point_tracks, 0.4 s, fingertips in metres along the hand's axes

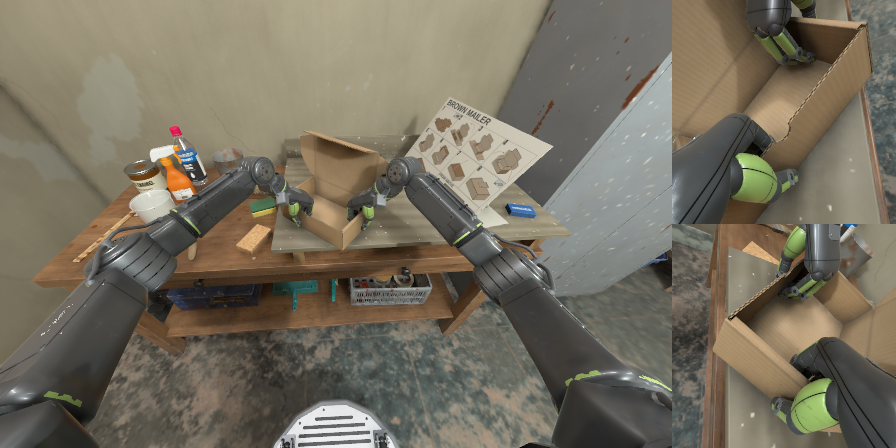R 74 7 682, 7 77 64, -87 -27 42, 3, tips 15 38 123, 20 57 124, 3 56 123, -12 54 121, -27 55 109. L -109 -4 700, -8 75 65, -83 31 -46, 0, tips 18 -41 124, 17 -53 124, 4 -50 123, -12 -46 119, -28 -51 109. Base. Head -2 44. Camera 581, 0 -72 -69
0: (359.3, 191.7, 0.605)
1: (362.7, 226.4, 0.677)
2: (355.8, 224.3, 0.687)
3 thumb: (0.015, 0.038, 0.123)
4 index: (0.020, 0.057, 0.124)
5 middle: (0.003, 0.056, 0.123)
6 ring: (-0.012, 0.054, 0.121)
7 little: (-0.027, 0.055, 0.109)
10: (299.4, 189.1, 0.622)
11: (297.3, 222.8, 0.696)
12: (303.1, 220.8, 0.705)
13 thumb: (0.018, -0.041, 0.124)
14 index: (0.017, -0.053, 0.124)
15 middle: (0.004, -0.050, 0.123)
16 ring: (-0.012, -0.046, 0.119)
17 little: (-0.028, -0.051, 0.109)
base: (0.000, 0.000, 0.000)
head: (-0.041, 0.769)

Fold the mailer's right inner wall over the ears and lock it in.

0: (358.6, 195.4, 0.614)
1: (362.6, 229.4, 0.685)
2: (356.7, 227.7, 0.694)
3 thumb: (0.020, 0.070, 0.105)
4 index: (0.020, 0.039, 0.116)
5 middle: (0.004, 0.049, 0.120)
6 ring: (-0.012, 0.051, 0.120)
7 little: (-0.028, 0.054, 0.109)
10: (299.4, 194.9, 0.635)
11: (296.4, 227.8, 0.706)
12: (302.1, 225.9, 0.716)
13 thumb: (0.020, -0.074, 0.107)
14 index: (0.020, -0.036, 0.117)
15 middle: (0.005, -0.045, 0.121)
16 ring: (-0.012, -0.047, 0.120)
